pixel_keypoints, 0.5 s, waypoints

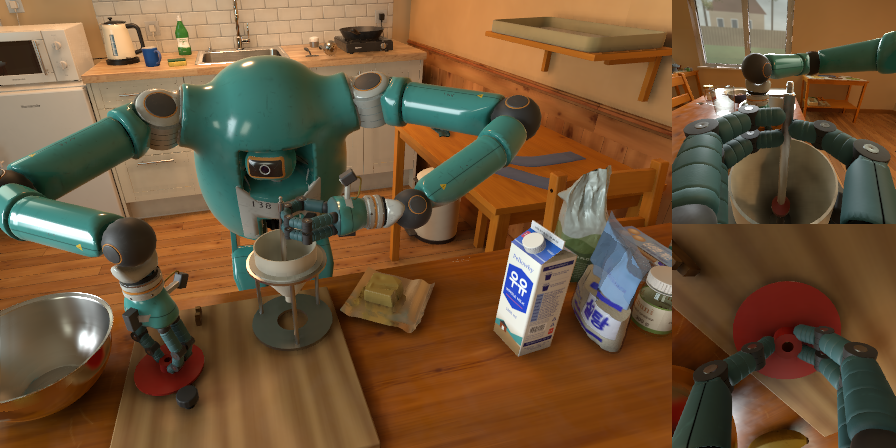R -291 229 753, 3 87 50, 93 16 -34, 17, tips 0 -16 145, 12 17 146, -12 20 146. L -95 -8 741, -98 8 -17, -19 -48 85, 3, tips 0 13 129, 12 -7 130, -12 -7 130. Base. Camera 609, -3 -86 -50

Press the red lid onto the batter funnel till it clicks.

R314616500325695497336699503t500520491i500485494m500483494 L512483501442490500443497506t500489493i500510495m500510495 B500500500
